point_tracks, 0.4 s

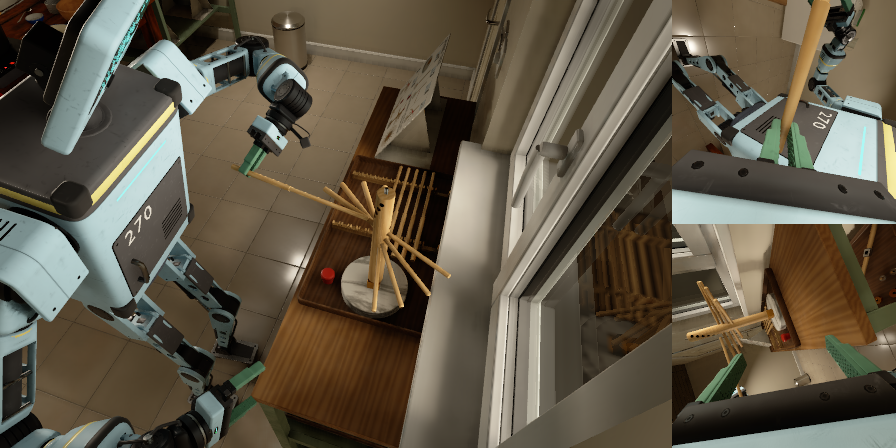R -166 326 838, 63 -30 71, -24 80 55, 110. L -215 -129 1002, -54 84 -4, -21 -18 -96, 12. Base. Camera 1815, -1 -62 -78
0: (200.6, 424.2, 0.752)
1: (256.8, 366.1, 0.802)
2: (248.1, 403.6, 0.874)
10: (272.7, 127.8, 1.007)
11: (242.7, 167.4, 0.987)
12: (248.1, 171.4, 1.017)
base: (0.000, 0.000, 0.000)

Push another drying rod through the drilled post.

0: (200.8, 424.3, 0.752)
1: (256.9, 366.1, 0.802)
2: (248.2, 403.7, 0.874)
10: (279.2, 129.0, 1.002)
11: (249.9, 169.4, 0.987)
12: (253.4, 172.0, 1.007)
